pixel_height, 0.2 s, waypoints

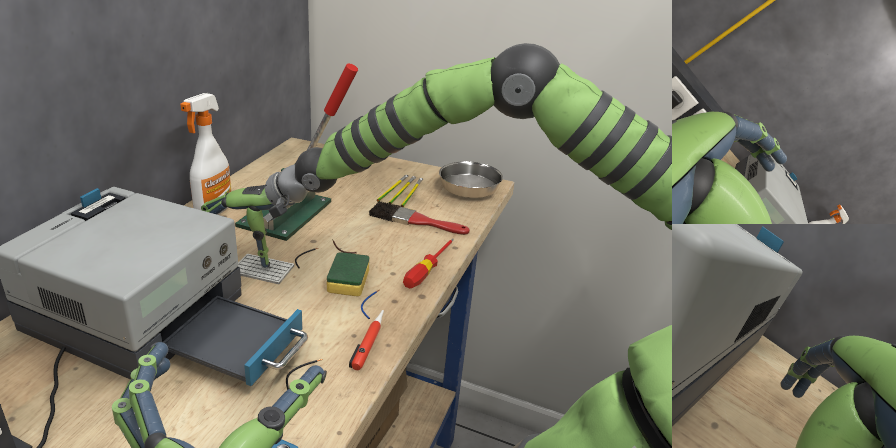R -196 633 1035, -27 96 11, -89 -29 35, 118, tips 16 -26 142, 23 108 144, 6 107 144. L -87 374 409, 11 -1 99, 99 3 -11, 118, tips 15 27 141, 23 -110 144, 6 -110 144. Camera 671, 0 49 87, 100 0 0

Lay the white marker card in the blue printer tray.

R248247043499500499499t500500500i500500500m500500500 L235369297500500500500
